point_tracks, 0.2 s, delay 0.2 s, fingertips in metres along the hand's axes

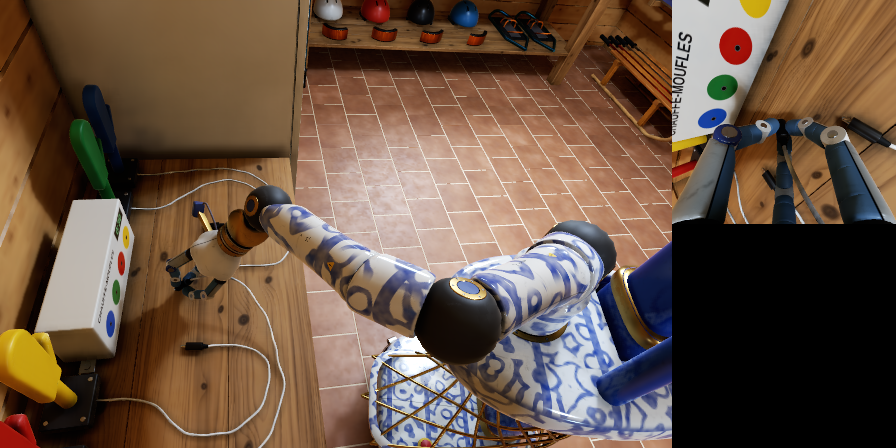R -277 109 780, -69 53 50, 71 34 62, 8, tips 0 -15 146, 9 5 145, -10 6 145. Base. Camera 1608, 13 -62 -77
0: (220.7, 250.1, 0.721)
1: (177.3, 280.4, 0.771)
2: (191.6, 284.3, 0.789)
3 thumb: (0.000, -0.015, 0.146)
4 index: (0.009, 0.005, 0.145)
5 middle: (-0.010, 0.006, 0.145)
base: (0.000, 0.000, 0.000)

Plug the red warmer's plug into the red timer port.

0: (216.5, 240.9, 0.743)
1: (161.9, 264.9, 0.773)
2: (170.4, 269.3, 0.787)
3 thumb: (0.000, 0.001, 0.137)
4 index: (-0.008, -0.005, 0.134)
5 middle: (0.007, -0.006, 0.133)
